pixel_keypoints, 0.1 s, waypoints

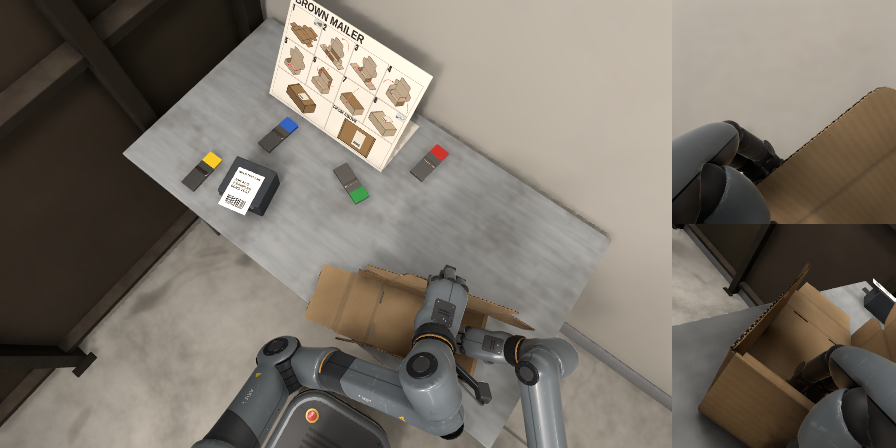R 315 303 958, -1 31 95, -94 -32 10, 35, tips 17 28 123, 26 78 125, 6 79 125, -15 78 121. L 199 138 744, 8 5 100, -36 93 -2, 40, tips 17 -18 123, 26 -74 125, 6 -75 124, -13 -41 67. Base. Camera 1827, 1 -31 -95

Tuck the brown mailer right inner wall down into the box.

R650686498636690500627685496t504535485i498474493m500484496r500492499 L618623500599629500609588500t500499500i500500499m500501500r500501500 B500500500
